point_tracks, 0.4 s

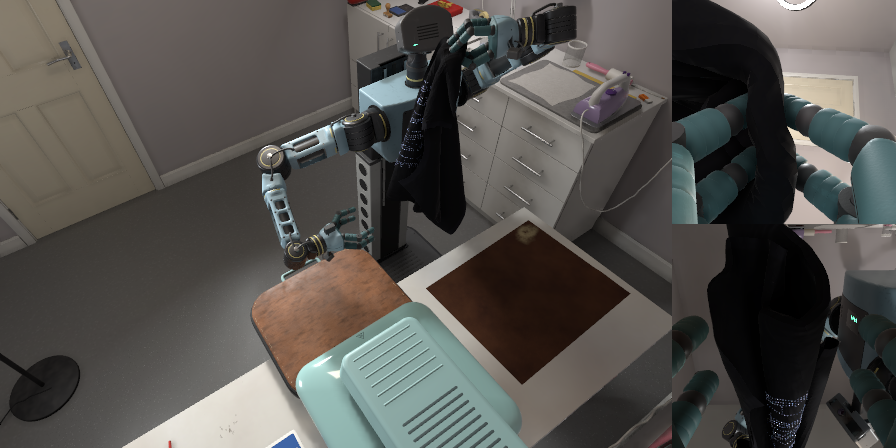R 74 2 1286, 85 -39 35, -53 -61 60, 83, tips 19 -50 131, 19 50 131, -19 50 131, -19 -50 131. L 264 -400 968, -98 11 19, -22 -65 -73, 1, tips 18 0 128, 19 -16 129, -19 -18 130, -19 0 128. Camera 1991, -7 -66 -74
0: (325.3, 239.9, 1.243)
1: (369.7, 234.4, 1.255)
2: (350.3, 213.4, 1.317)
3: (0.019, -0.050, 0.131)
4: (0.019, 0.050, 0.131)
5: (-0.019, 0.050, 0.131)
6: (-0.019, -0.050, 0.131)
10: (508.9, 34.0, 0.945)
11: (452.5, 40.1, 0.960)
12: (452.7, 48.8, 0.975)
13: (0.018, 0.000, 0.128)
14: (0.019, -0.016, 0.129)
15: (-0.019, -0.018, 0.130)
16: (-0.019, 0.000, 0.128)

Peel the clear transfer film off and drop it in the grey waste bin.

0: (325.3, 239.9, 1.243)
1: (369.8, 234.4, 1.255)
2: (350.3, 213.4, 1.317)
10: (508.9, 34.0, 0.945)
11: (452.5, 40.2, 0.960)
12: (452.7, 48.7, 0.975)
13: (0.018, -0.015, 0.118)
14: (0.019, 0.012, 0.114)
15: (-0.019, 0.012, 0.114)
16: (-0.019, -0.025, 0.110)
